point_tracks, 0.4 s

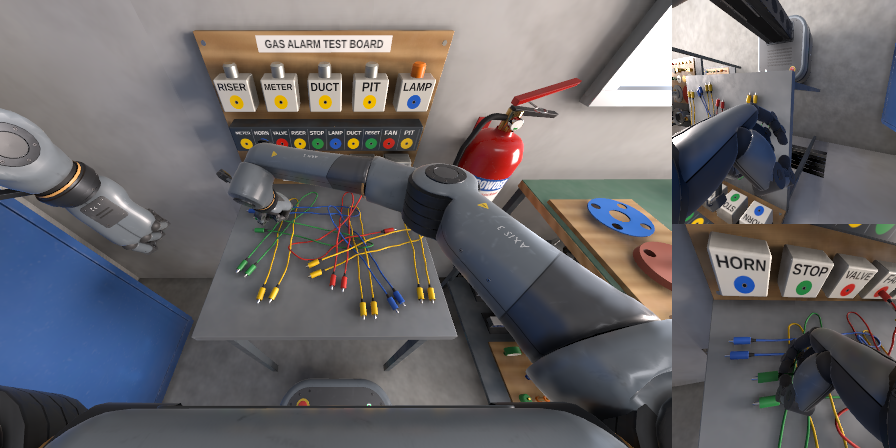R -198 -13 659, -38 61 69, 56 -45 70, 0, tips 17 38 107, 25 53 108, 6 44 73, -13 40 65. L -372 4 436, -31 0 95, -63 -75 -20, 6, tips 17 -30 107, 25 -62 109, 6 -44 75, -13 -40 67. Base. Head 0 50. Camera 1280, 0 -65 -76
0: (275.8, 189.5, 0.576)
1: (265.1, 220.2, 0.652)
2: (270.3, 217.3, 0.666)
3: (0.017, 0.038, 0.107)
4: (0.025, 0.053, 0.108)
5: (0.006, 0.044, 0.073)
6: (-0.013, 0.040, 0.065)
10: (102.1, 225.7, 0.322)
11: (138.7, 219.8, 0.434)
12: (149.7, 229.9, 0.439)
13: (0.017, -0.030, 0.107)
14: (0.025, -0.062, 0.109)
15: (0.006, -0.044, 0.075)
16: (-0.013, -0.040, 0.067)
base: (0.000, 0.000, 0.000)
head: (-0.001, 0.869)

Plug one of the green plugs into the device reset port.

0: (274.6, 185.5, 0.567)
1: (263.9, 217.2, 0.643)
2: (269.2, 214.2, 0.657)
3: (0.018, 0.045, 0.104)
4: (0.024, 0.047, 0.106)
5: (0.006, 0.044, 0.069)
6: (-0.013, 0.040, 0.062)
10: (102.4, 225.9, 0.322)
11: (138.9, 219.9, 0.434)
12: (149.8, 230.1, 0.439)
13: (0.018, -0.029, 0.107)
15: (0.006, -0.044, 0.074)
16: (-0.013, -0.040, 0.066)
